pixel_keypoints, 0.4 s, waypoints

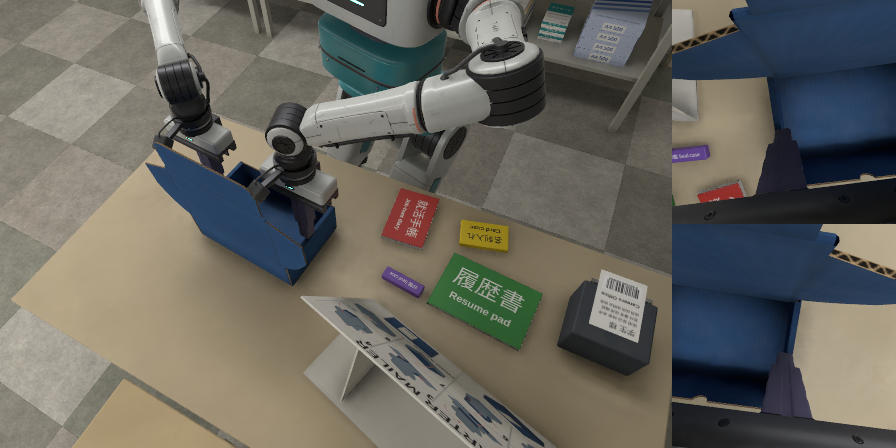R -247 -86 954, 4 57 82, -84 -42 34, 0. L -57 10 875, 4 58 81, -85 -41 34, 0. Base. Camera 823, -6 -55 -83

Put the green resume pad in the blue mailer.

R364367481385433483378428483 L462437478465495481473502481 B500500500
